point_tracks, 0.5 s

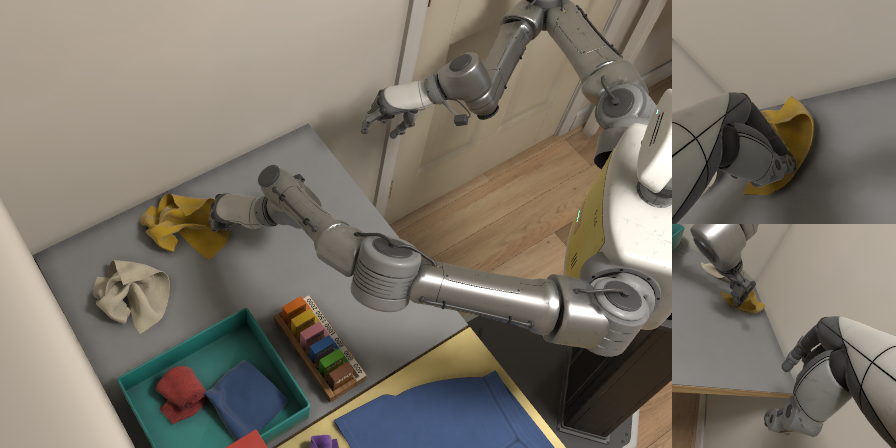R 98 -204 1762, -36 51 78, -93 -14 -34, 34, tips 13 16 134, 16 85 136, 7 47 81, -11 43 71. L -247 2 1732, -37 44 82, 91 34 23, 0, tips 18 -49 133, 18 -59 136, 7 -49 68, -11 -46 60. Base. Camera 1504, 6 -52 -85
0: (402.9, 96.3, 1.668)
1: (390.5, 132.8, 1.771)
2: (368.3, 128.5, 1.752)
3: (0.013, 0.016, 0.134)
4: (0.016, 0.085, 0.136)
5: (0.007, 0.047, 0.081)
6: (-0.011, 0.043, 0.071)
10: (236.1, 198.4, 1.634)
11: (225.7, 225.6, 1.734)
12: (217.0, 222.5, 1.730)
13: (0.018, -0.049, 0.133)
14: (0.018, -0.059, 0.136)
15: (0.007, -0.049, 0.068)
16: (-0.011, -0.046, 0.060)
base: (0.000, 0.000, 0.000)

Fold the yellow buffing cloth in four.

0: (402.6, 96.3, 1.668)
1: (390.3, 132.8, 1.771)
2: (368.0, 128.4, 1.753)
10: (252.2, 195.8, 1.648)
11: (241.2, 223.1, 1.748)
12: (232.6, 220.0, 1.744)
13: (0.020, -0.066, 0.127)
14: (0.022, -0.035, 0.127)
15: (0.007, -0.048, 0.068)
